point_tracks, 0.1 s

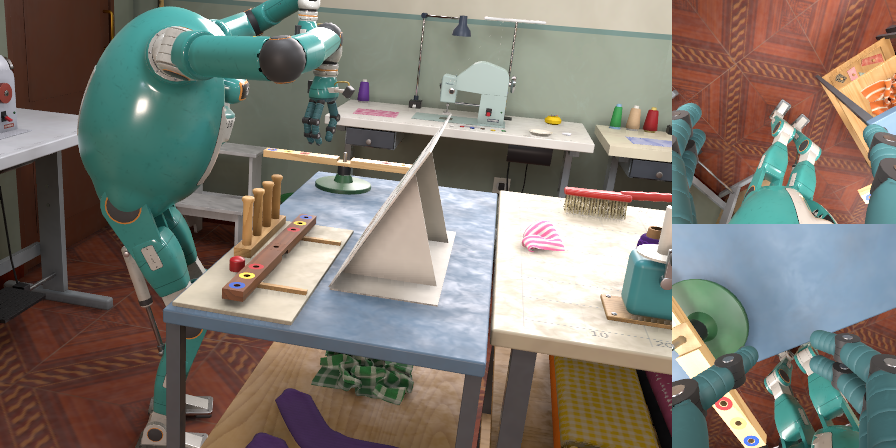R -34 -214 1777, -6 96 28, -54 20 -82, 42, tips 0 -30 146, 12 29 147, -12 29 147. L -96 -477 2241, -7 95 31, 64 28 -71, 126, tips 0 75 145, 12 -74 147, -12 -74 147. Base. Camera 1325, 7 -95 -31
0: (323.8, 86.1, 1.744)
1: (328.0, 134.4, 1.802)
2: (313.9, 137.0, 1.751)
3: (0.000, -0.030, 0.146)
4: (0.012, 0.029, 0.147)
5: (-0.012, 0.029, 0.147)
10: (306.1, 28.6, 2.203)
11: (318.6, 71.9, 2.189)
12: (289.8, 65.6, 2.293)
13: (0.000, 0.075, 0.145)
14: (0.012, -0.074, 0.147)
15: (-0.012, -0.074, 0.147)
base: (0.000, 0.000, 0.000)

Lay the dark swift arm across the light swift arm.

0: (322.6, 90.8, 1.694)
1: (327.8, 140.6, 1.750)
2: (310.2, 142.6, 1.705)
10: (306.1, 28.6, 2.203)
11: (318.6, 71.9, 2.188)
12: (289.8, 65.5, 2.293)
